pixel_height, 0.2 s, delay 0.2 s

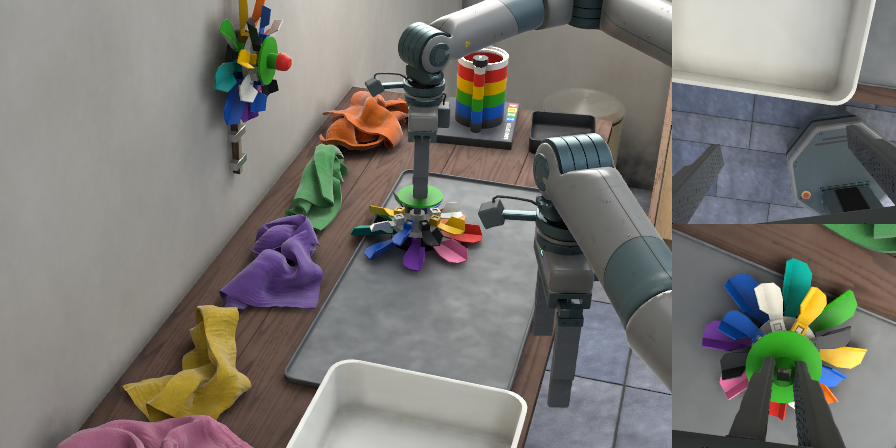R 148 938 1720, 1 100 0, 8 0 100, 20. L 258 821 1074, 0 100 0, 3 0 100, 128. Camera 1048, 0 51 86, 100 0 0

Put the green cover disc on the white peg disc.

R417193097500500501480 L550358227500500500500
